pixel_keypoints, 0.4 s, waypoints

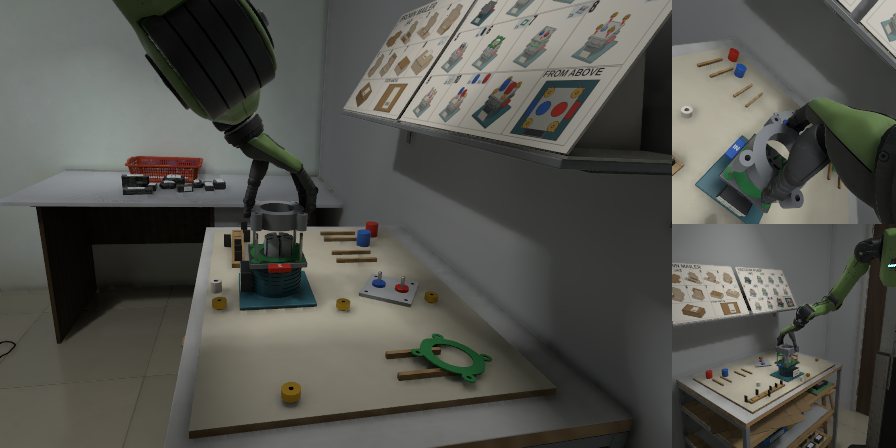R -105 -26 734, -7 96 28, 93 -4 37, 88, tips 15 -5 125, 21 98 125, 4 98 125, -13 93 122. Base. Camera 1193, 7 -95 -30

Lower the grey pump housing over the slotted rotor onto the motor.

R442377501413480504464478497t501539500i499473501m501486500r501495500 B500500500
